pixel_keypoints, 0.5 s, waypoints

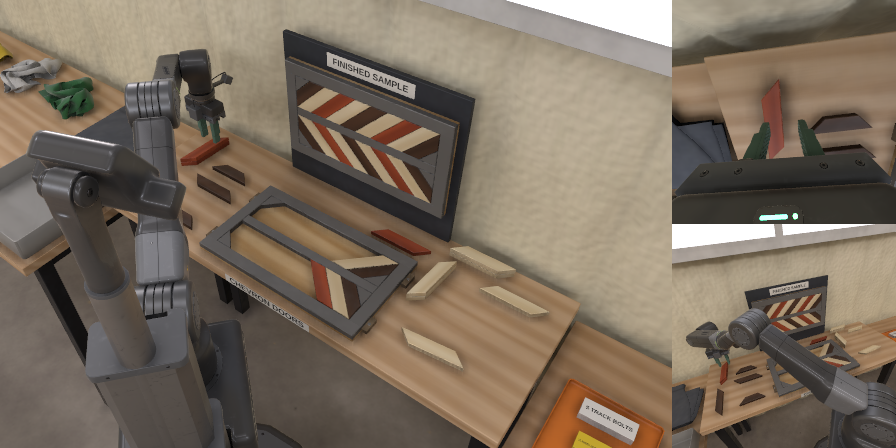R -358 -253 1753, 2 72 70, 78 43 -46, 39. Base. Camera 1124, -1 -71 -70

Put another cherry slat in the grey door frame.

R366318516365365515379376515 B500500500
